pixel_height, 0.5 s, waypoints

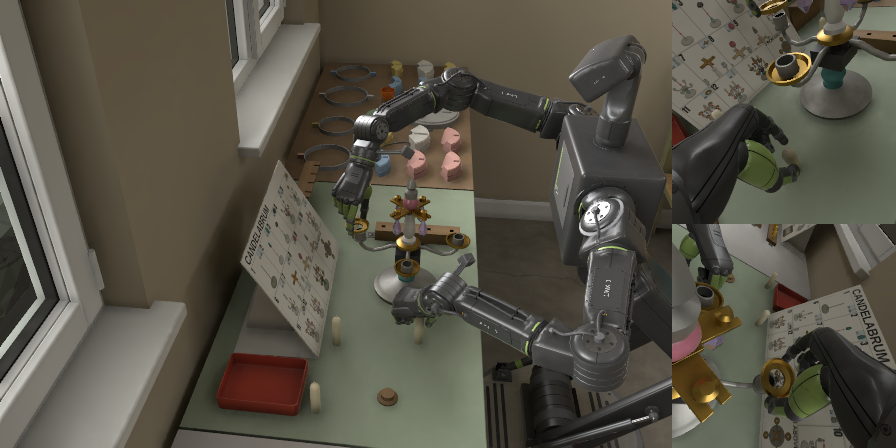R 35 915 1324, 0 100 0, -47 0 -88, 34, tips 16 13 124, 15 79 126, 6 45 63, -10 43 56, -22 42 51. L 168 1031 1118, 21 94 27, 79 0 -62, 17, tips 15 -24 124, 15 -69 126, 6 -43 74, -10 -40 66, -21 -39 60. Base. Camera 1106, -1 57 82, 100 2 0

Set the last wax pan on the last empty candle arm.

R359223187500500500485t501516498i501484498m500499501r500500500l500500500 L418318070500501500499t500501500i500500500m500500500r500500500l500500500 B500500500
